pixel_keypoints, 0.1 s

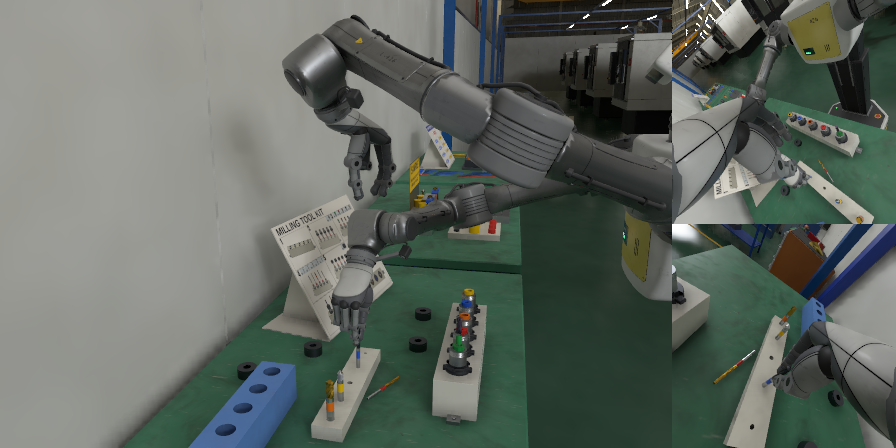R 43 232 1213, 2 97 25, -43 24 -87, 0, tips 17 40 134, 18 59 136, 7 48 71, -11 45 63. L 57 -60 1021, 2 97 25, -72 19 -67, 32, tips 15 -27 134, 26 -75 136, 7 -75 135, -11 -43 71. Base. Camera 627, -2 -97 -25

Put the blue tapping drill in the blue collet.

R519571496522651496518656496t501513496i502487495m500500498r500501498 L531343500521450498543444502t500500500i500499500m500500500r500500499 B500500500
